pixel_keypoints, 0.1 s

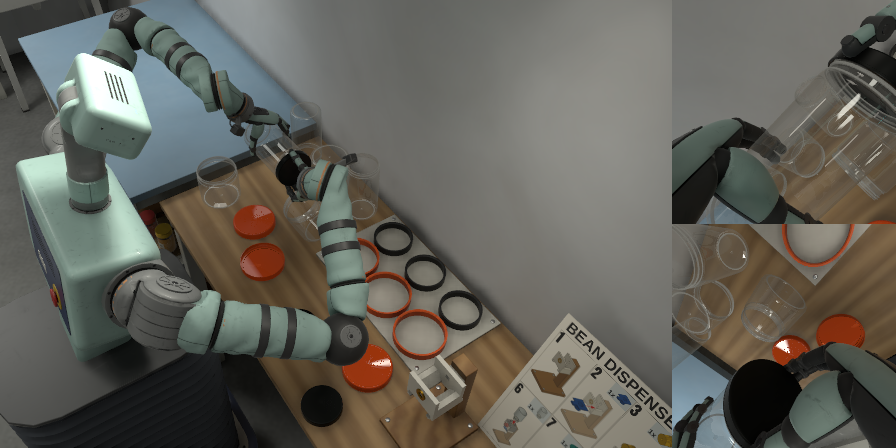R -92 -115 1353, -46 -62 64, -8 74 66, 77, tips 10 -4 105, 18 87 105, 4 84 105. L -148 -176 1427, 3 70 71, -83 41 -37, 70, tips 12 4 104, 16 -81 105, 3 -78 106. Base. Camera 1173, 0 -67 -74

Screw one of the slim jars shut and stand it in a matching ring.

R482462498465392512449440489t507547496i498466502m501485500 L428316499419391501448374497t502454496i500527500m501524496 B500500500
